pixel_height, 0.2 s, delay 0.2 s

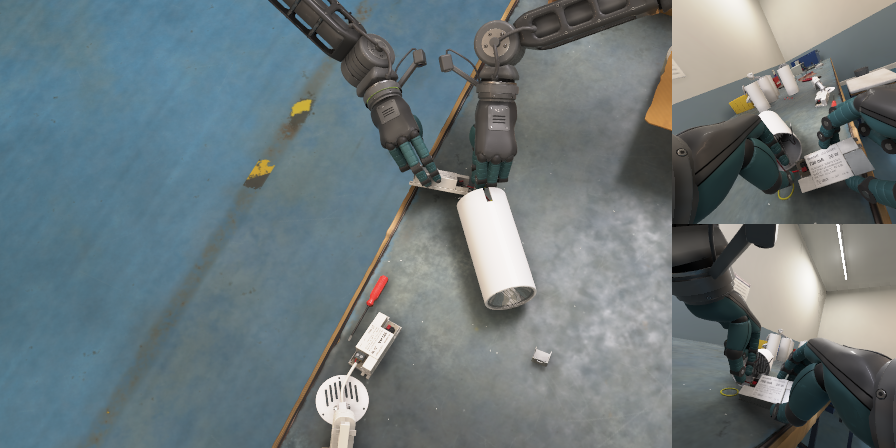R 56 1315 831, 45 67 -59, -3 -65 -76, 34, tips 15 22 124, 24 71 125, 6 71 125, -10 43 56. L 131 1311 806, -15 94 -30, -6 29 95, 2, tips 15 -34 124, 16 -60 125, 6 -43 74, -10 -40 66. Base. Camera 1352, -7 87 49, 100 8 0

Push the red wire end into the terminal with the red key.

R429172036500500500485t503529491i499484496m500487496r500499500 L476182036500500500501t500500500i501500500r500500500 B500500500
